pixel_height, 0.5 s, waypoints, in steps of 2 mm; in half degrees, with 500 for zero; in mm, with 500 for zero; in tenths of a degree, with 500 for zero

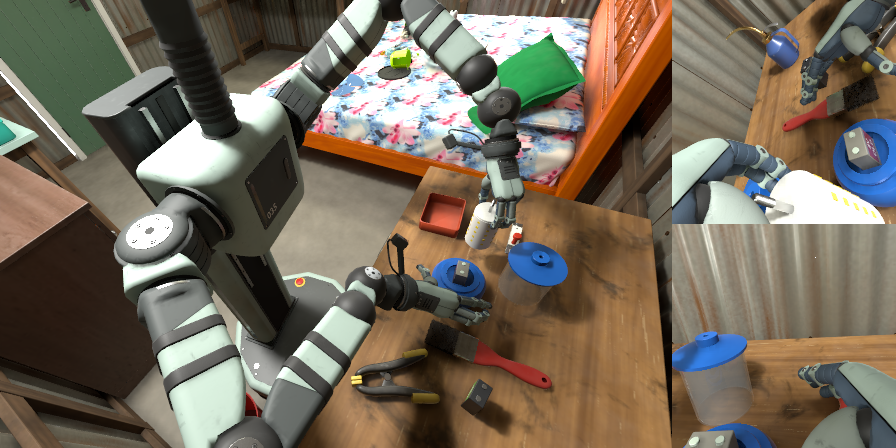R 178 546 300, 56 57 60, 73 0 -68, 81, tips 13 -31 89, 18 108 94, 3 110 91, -10 110 88. L 269 475 423, 0 100 1, -15 -1 99, 49, tips 12 -9 104, 20 -71 105, 5 -70 105, -8 -36 46. Base. Camera 1398, -8 75 66, 99 10 0

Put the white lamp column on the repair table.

R453285426500500500500t500500500i500505495m500500500r500501499 L483227427500555501485t502481498i499508500m500510498r500500500 B500500500
